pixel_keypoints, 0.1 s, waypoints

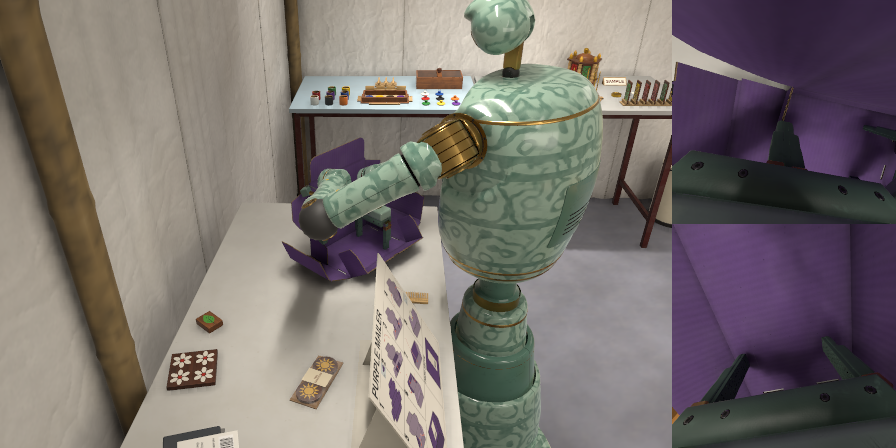R 114 46 1789, 3 86 51, -71 -34 62, 101. L -36 44 1672, -16 74 66, 71 -38 59, 0. Base. Camera 982, -3 -86 -51

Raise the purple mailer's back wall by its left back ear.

R538449481551510484526492479 L493477502489521501484525501 B500500500
